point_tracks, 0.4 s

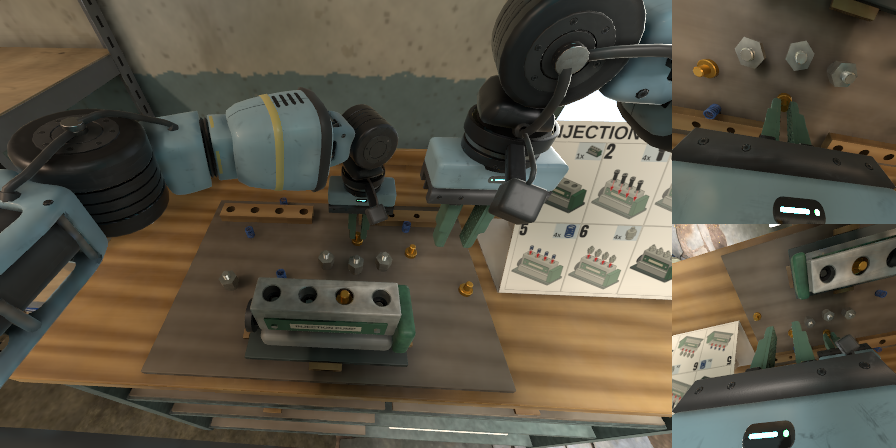R 146 14 341, 0 67 74, -100 -3 3, 23. L 44 15 550, 0 67 74, -100 -4 4, 11. Base. Head 3 48. Camera 473, 0 -67 -74
0: (495.5, 150.3, 0.252)
1: (470.9, 234.9, 0.341)
2: (435.8, 233.7, 0.342)
10: (361.1, 183.7, 0.462)
11: (349.4, 230.4, 0.551)
12: (364.8, 231.0, 0.550)
base: (0.000, 0.000, 0.000)
head: (0.056, 0.839)

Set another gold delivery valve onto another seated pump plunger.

0: (495.6, 150.3, 0.251)
1: (471.0, 235.1, 0.340)
2: (435.8, 233.8, 0.341)
10: (343.8, 163.7, 0.382)
11: (336.6, 222.0, 0.471)
12: (348.4, 222.4, 0.471)
